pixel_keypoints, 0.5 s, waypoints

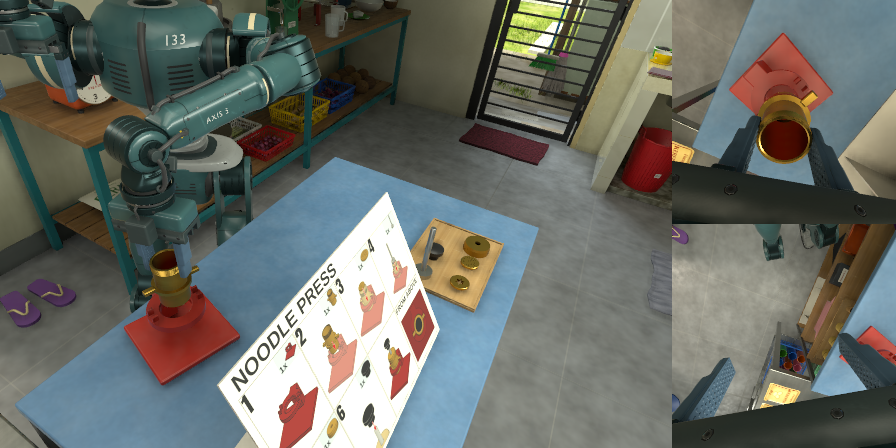R -519 -227 750, -7 79 61, 100 2 8, 110. L -263 63 679, -6 79 61, 97 18 -15, 49. Base. Camera 662, 7 -79 -61

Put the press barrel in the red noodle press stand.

R173191500 L317469507350569507316557505 B500500500
